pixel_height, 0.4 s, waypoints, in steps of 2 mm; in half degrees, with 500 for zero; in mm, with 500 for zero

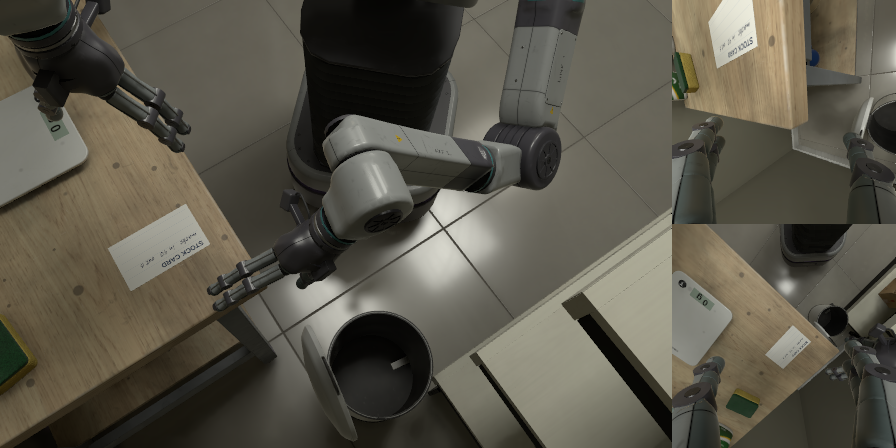R -250 536 325, 0 100 0, 98 0 -20, 126, tips 0 -75 146, 12 74 147, -12 74 147. L -101 748 187, -60 75 -27, 69 66 29, 126, tips 0 75 146, 12 -74 147, -12 -74 147. Camera 1654, 0 94 35, 100 0 0

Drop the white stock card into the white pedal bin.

R114121559500500500500 L218235458500501500500t500501500i500500500m500500500
